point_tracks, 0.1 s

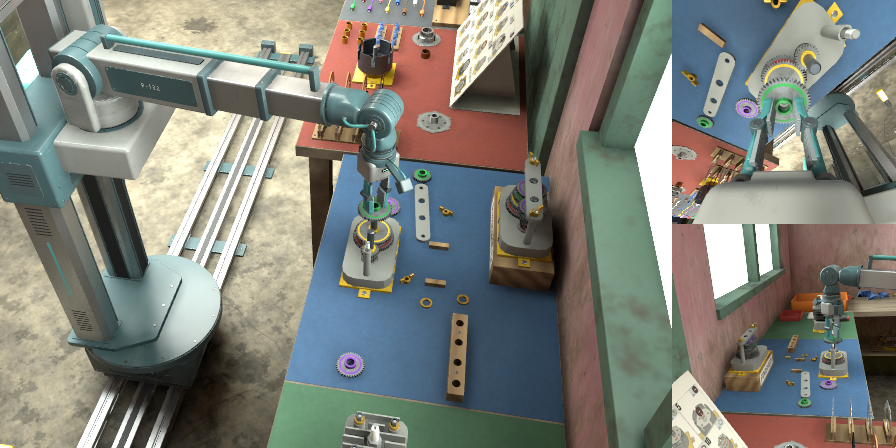R 82 -45 1425, 0 70 72, -84 38 -38, 22. Camera 1134, 0 -70 -72
0: (377.2, 157.4, 1.339)
1: (382.8, 197.7, 1.433)
2: (366.1, 205.2, 1.417)

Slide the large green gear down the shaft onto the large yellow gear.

0: (376.9, 161.3, 1.346)
1: (380.0, 202.3, 1.438)
2: (368.5, 207.5, 1.427)
